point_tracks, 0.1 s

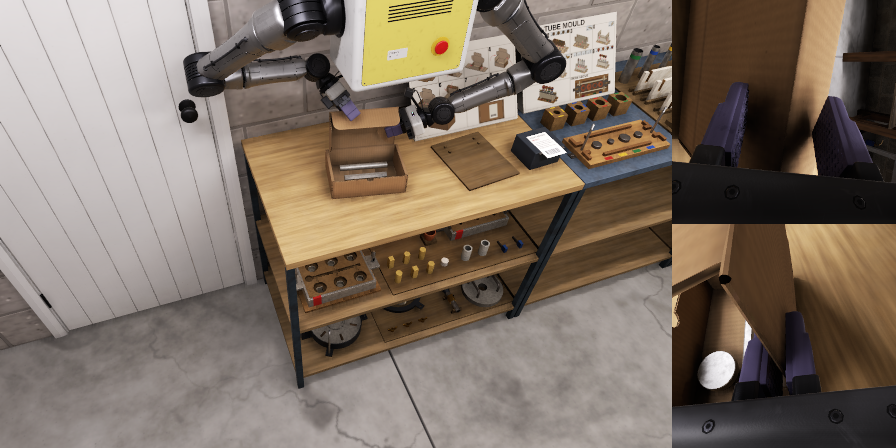R 169 -300 1627, -93 32 15, -16 -75 64, 7. L 48 -335 1553, 62 74 25, 13 22 -97, 50. Base. Camera 1153, 1 -66 -75
0: (423.9, 115.6, 1.609)
1: (388.8, 131.7, 1.618)
2: (386.9, 126.2, 1.636)
10: (326.1, 81.4, 1.524)
11: (352.6, 113.4, 1.519)
12: (349.0, 113.2, 1.588)
base: (0.000, 0.000, 0.000)

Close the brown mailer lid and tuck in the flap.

0: (424.0, 115.8, 1.608)
1: (390.1, 135.7, 1.605)
2: (385.6, 122.4, 1.649)
10: (326.0, 82.2, 1.525)
11: (352.4, 114.3, 1.521)
12: (348.8, 114.0, 1.589)
